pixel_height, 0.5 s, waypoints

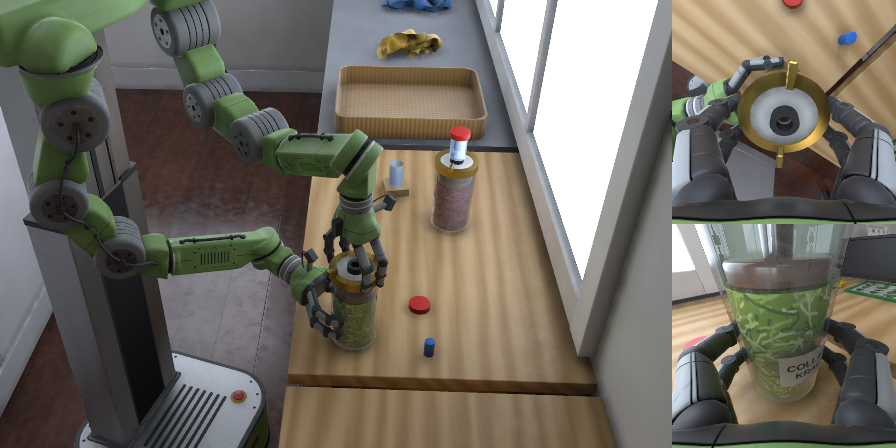R 34 1052 1080, 75 16 -65, -65 1 -76, 85, tips 18 -53 148, 18 48 147, -18 49 147, -18 -52 147. L 37 930 1078, 1 100 0, 57 -1 -82, 90, tips 19 53 147, 18 -53 147, -18 -52 147, -18 52 146. Base. Camera 1111, 0 61 80, 100 0 0

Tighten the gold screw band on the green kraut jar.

R351314058500500500485t500515500i500473497m500472497r500530497 L354270176500500500508t500505500i500496500m500495500r500504500 B500500500
